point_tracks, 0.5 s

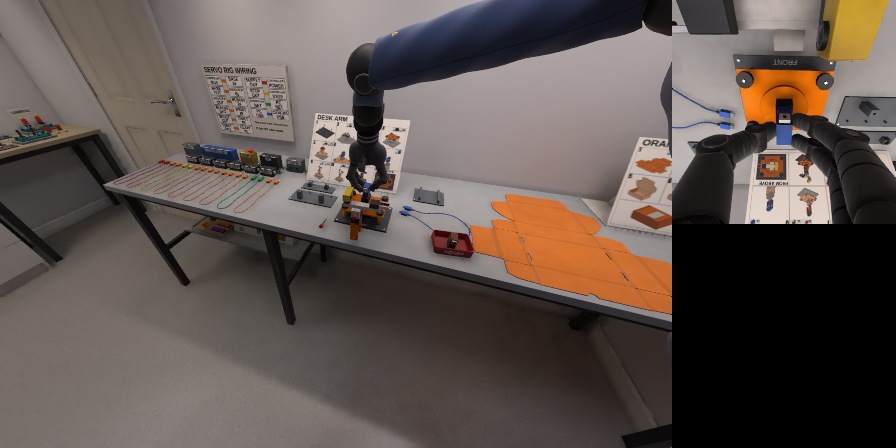R 106 -132 767, 10 57 81, -93 -24 28, 15, tips 0 -19 176, 15 18 178, -15 19 178. Base. Head 3 38. Camera 1284, 0 -78 -62
0: (366.5, 155.9, 0.670)
1: (371.0, 185.5, 0.762)
2: (361.0, 183.5, 0.772)
3: (0.000, -0.019, 0.176)
4: (0.015, 0.018, 0.178)
5: (-0.015, 0.019, 0.178)
base: (0.000, 0.000, 0.000)
head: (0.051, 0.666)

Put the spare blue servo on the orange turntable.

0: (366.3, 158.1, 0.674)
1: (368.7, 186.9, 0.768)
2: (362.8, 185.7, 0.774)
3: (0.000, -0.010, 0.173)
4: (0.015, 0.011, 0.175)
5: (-0.015, 0.013, 0.175)
base: (0.000, 0.000, -0.001)
